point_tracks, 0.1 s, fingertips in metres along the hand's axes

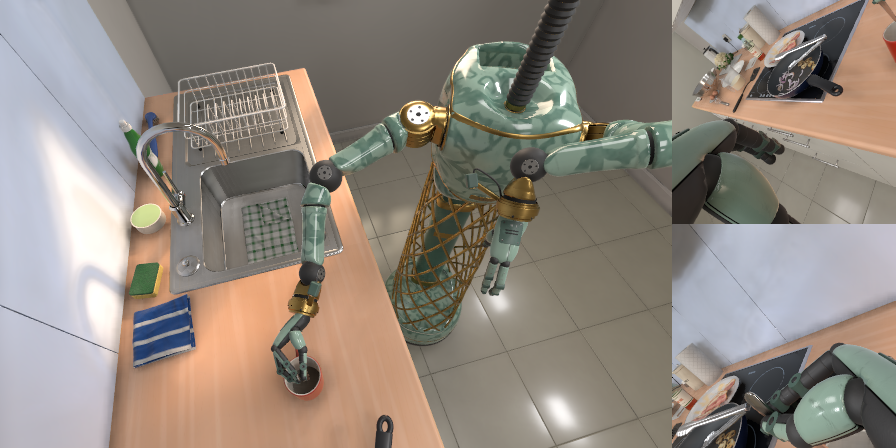R -70 287 634, 40 83 -39, -91 42 -5, 0, tips 12 33 104, 18 42 105, 3 46 105. L 287 80 640, 5 56 83, 21 -82 53, 81, tips 13 10 103, 18 -89 104, 3 -89 105. Camera 1771, -4 -56 -83
0: (276.6, 315.6, 0.681)
1: (302.7, 372.9, 0.635)
2: (293.0, 377.6, 0.634)
3 thumb: (0.012, 0.033, 0.104)
4 index: (0.018, 0.042, 0.105)
5 middle: (0.003, 0.046, 0.105)
10: (510.6, 231.1, 0.540)
11: (485.4, 242.4, 0.667)
12: (486.8, 289.3, 0.613)
13 thumb: (0.013, 0.010, 0.103)
14 index: (0.018, -0.089, 0.104)
15 middle: (0.003, -0.089, 0.105)

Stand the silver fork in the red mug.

0: (277.2, 316.5, 0.689)
1: (303.0, 373.1, 0.643)
2: (293.5, 377.7, 0.642)
3 thumb: (0.016, 0.048, 0.099)
4 index: (0.017, 0.033, 0.102)
5 middle: (0.004, 0.042, 0.103)
10: (510.5, 231.1, 0.540)
11: (485.4, 242.4, 0.667)
12: (486.7, 289.3, 0.613)
